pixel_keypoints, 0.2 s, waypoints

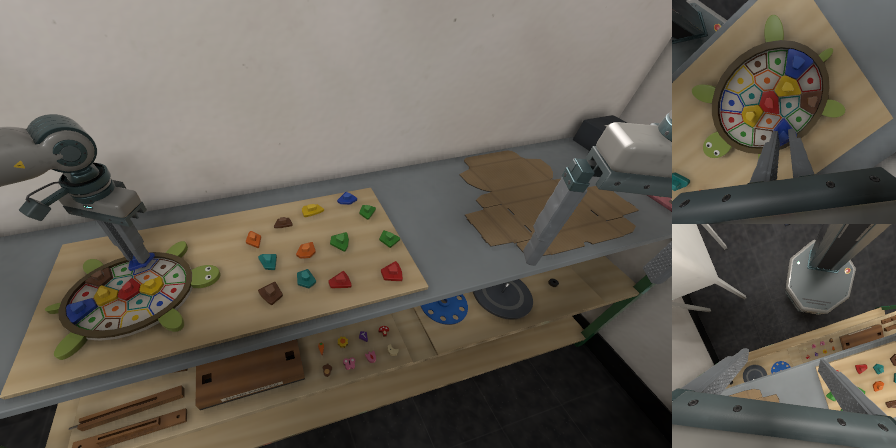R 315 45 394, 0 71 70, -98 -14 14, 128. L -413 62 668, 0 71 71, -97 -18 18, 17. Base. Camera 573, 0 -71 -71

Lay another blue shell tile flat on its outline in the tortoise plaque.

R826436498823568499691540499 L274481501297543499306545503 B499500500
